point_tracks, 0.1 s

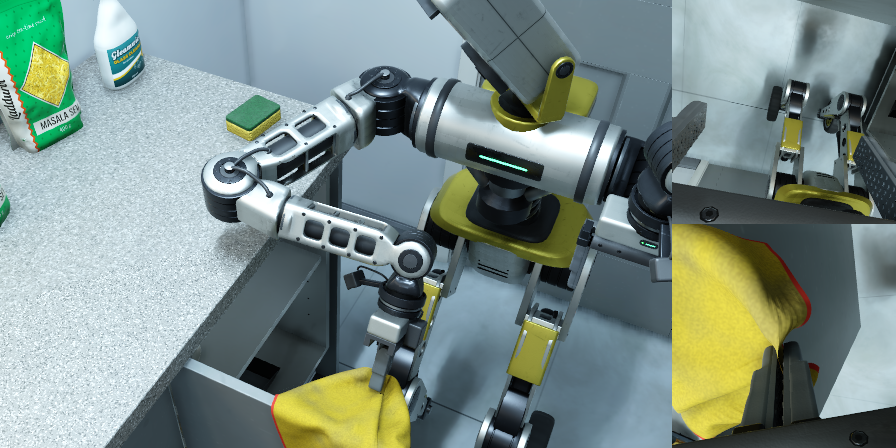R 64 236 1164, -22 92 31, 39 -20 90, 2. L 342 82 909, -1 71 70, -89 -32 31, 110. Camera 1832, 1 -71 -70
0: (397.2, 308.4, 1.127)
1: (374.8, 382.2, 1.154)
2: (379.9, 376.4, 1.174)
10: (655.8, 220.3, 0.825)
11: (570.6, 274.0, 0.930)
12: (682.3, 312.4, 0.889)

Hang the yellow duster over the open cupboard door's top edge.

0: (390.1, 332.3, 1.141)
1: (368.6, 404.6, 1.169)
2: (374.0, 398.2, 1.189)
10: (656.0, 220.4, 0.825)
11: (570.7, 274.1, 0.930)
12: (682.4, 312.5, 0.889)
